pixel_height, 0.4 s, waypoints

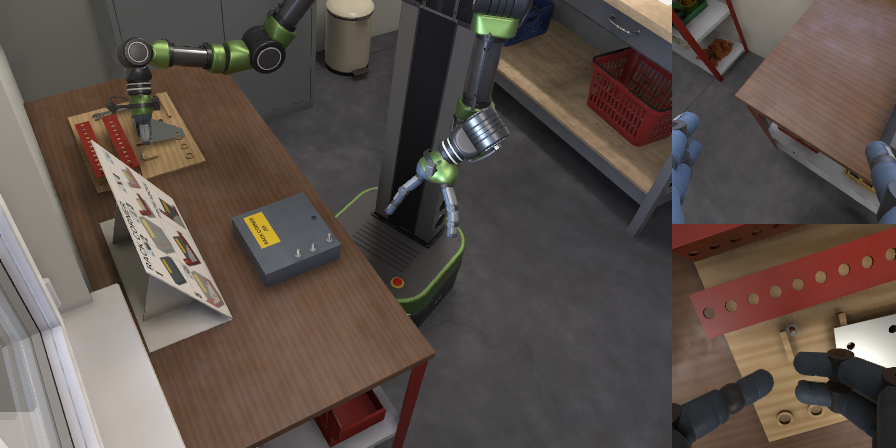R -465 1142 1315, -9 100 2, -28 -4 96, 14, tips 0 -16 129, 12 15 131, -12 15 131. L 230 1015 935, -26 77 -59, -85 11 52, 126, tips 0 75 145, 12 -74 147, -12 -74 147. Base. Camera 1229, 3 74 67, 100 -4 0

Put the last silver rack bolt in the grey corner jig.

R141143062502506498501t500499499i500500500m500500500 L420218214500500500500 B500500500
